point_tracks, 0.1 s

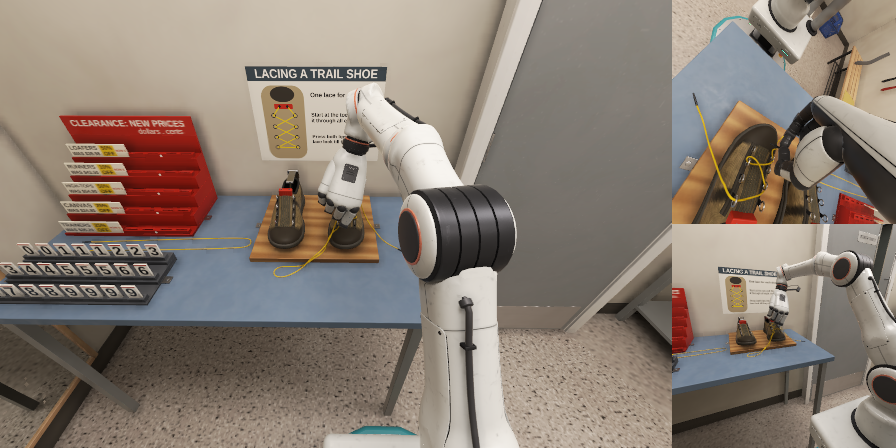R 18 -27 767, -18 45 87, -19 85 -48, 0, tips 24 58 155, 27 75 157, 9 63 89, -15 61 79, -31 59 72. Base. Camera 587, 0 -78 -63
0: (351.0, 189.9, 0.663)
1: (341.9, 210.6, 0.772)
2: (340.6, 216.4, 0.762)
3: (0.024, 0.058, 0.155)
4: (0.027, 0.075, 0.157)
5: (0.009, 0.063, 0.089)
6: (-0.015, 0.061, 0.079)
7: (-0.031, 0.059, 0.072)
base: (0.000, 0.000, 0.000)

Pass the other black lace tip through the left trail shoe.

0: (349.6, 198.8, 0.684)
1: (342.3, 218.0, 0.793)
2: (340.7, 223.7, 0.784)
3: (0.028, 0.078, 0.143)
4: (0.030, 0.057, 0.145)
5: (0.009, 0.063, 0.090)
7: (-0.030, 0.059, 0.072)
